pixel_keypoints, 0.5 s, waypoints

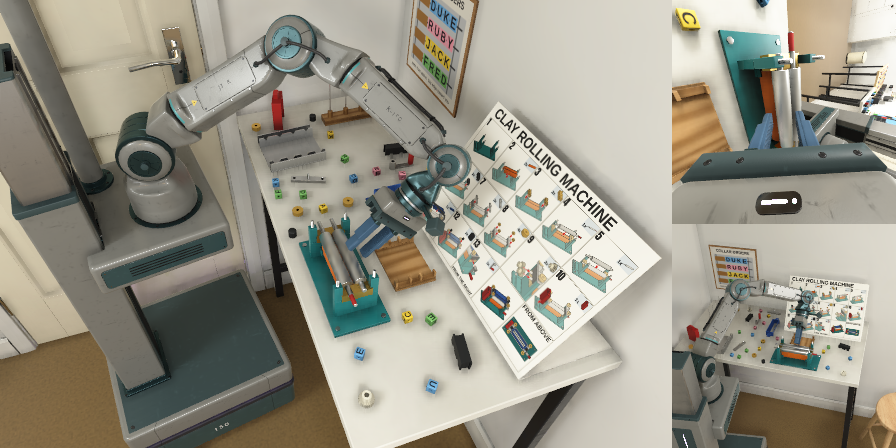R 45 43 943, -68 65 34, -66 -34 -67, 32. Camera 796, 0 -70 -72

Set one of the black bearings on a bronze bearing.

R570410532540479546525478542
